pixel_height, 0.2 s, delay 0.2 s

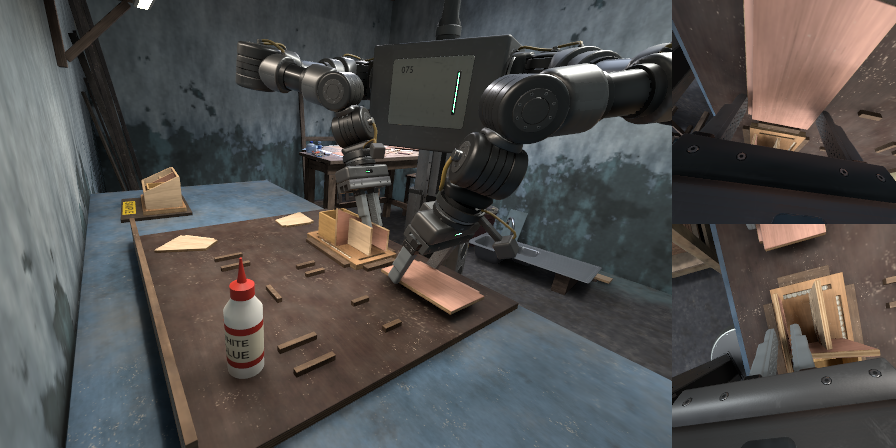R 88 222 647, 24 91 -35, -83 0 -56, 17. L 151 248 496, -24 91 35, -83 0 -56, 86. Base. Camera 292, 2 33 94, 100 -5 0

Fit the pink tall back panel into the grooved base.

R368190138500502491500 L411234103484511512490 B500500500
